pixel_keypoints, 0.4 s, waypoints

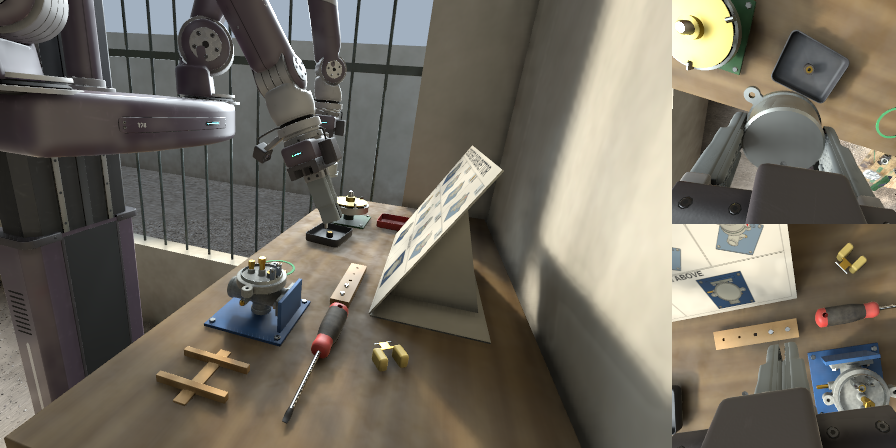R -8 -17 569, 34 92 21, -27 30 -91, 4. L -32 -149 882, -8 94 32, -13 31 -94, 70. Base. Camera 325, 9 -94 -32

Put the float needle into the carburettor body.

R413401401446513401441519406 L490338499484414505490408494 B500500500
